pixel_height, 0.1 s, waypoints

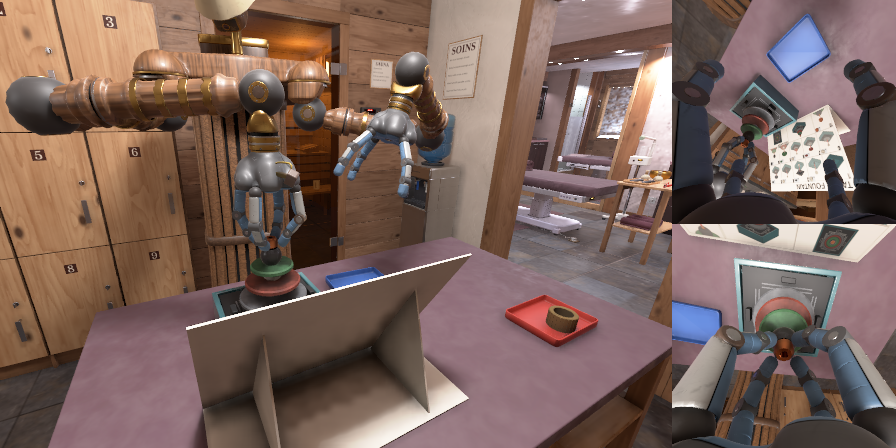R -137 239 619, 0 100 0, -99 0 17, 35, tips 0 -27 179, 28 0 179, 0 27 178, -27 0 178. L 100 151 796, -30 94 -17, 82 34 45, 195, tips 0 110 179, 110 0 179, 0 -110 179, -110 0 178. Base. Camera 469, 0 32 95, 100 -1 0

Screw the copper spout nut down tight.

R269237230500501500498t500502500i498500500m500498500r502500500 L373181319500500500500t500500500i500500500m500500500r500500500 B500500500
